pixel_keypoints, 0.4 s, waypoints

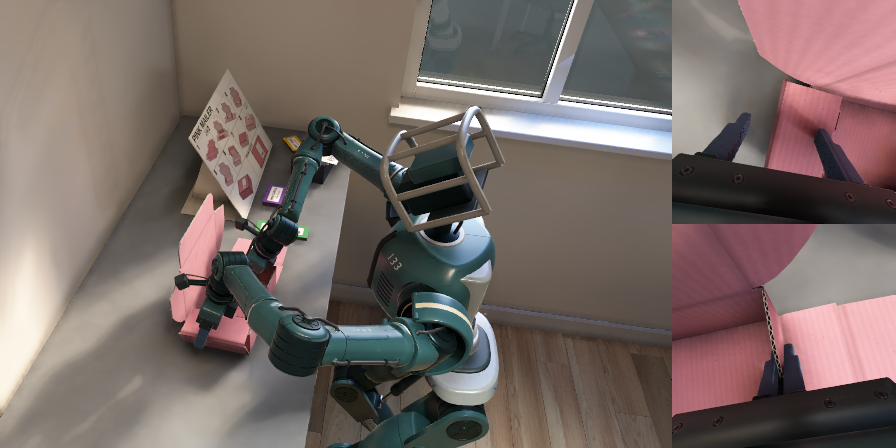R -254 129 1633, -60 55 58, 18 -62 77, 3. L -288 232 1395, -36 70 62, 18 -60 78, 79. Base. Camera 2031, 9 -77 -64

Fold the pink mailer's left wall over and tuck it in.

R426540505401580506403574502 L380618495377634499363684509 B500500500
